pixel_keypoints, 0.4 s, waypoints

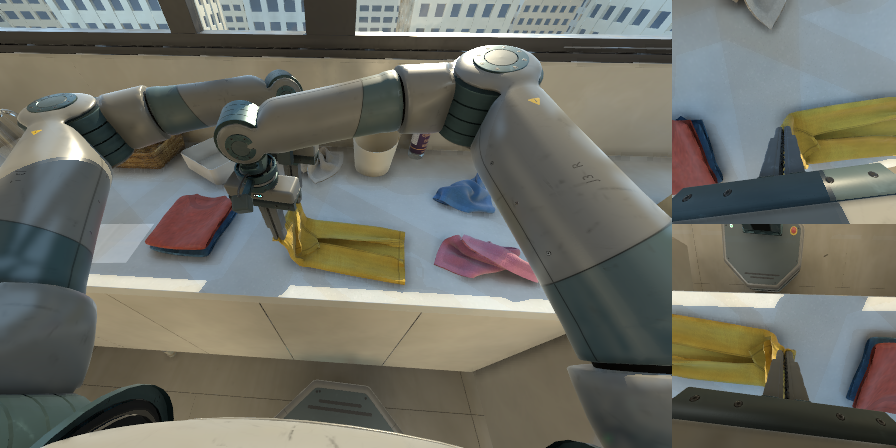R -135 22 538, 1 61 80, -98 -14 11, 4. L -112 -74 625, -2 73 68, 98 14 -11, 3. Base. Head 6 47. Camera 518, 0 -67 -74

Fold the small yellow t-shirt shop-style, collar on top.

R450438414463499429457498428 L471378429476445439471444438
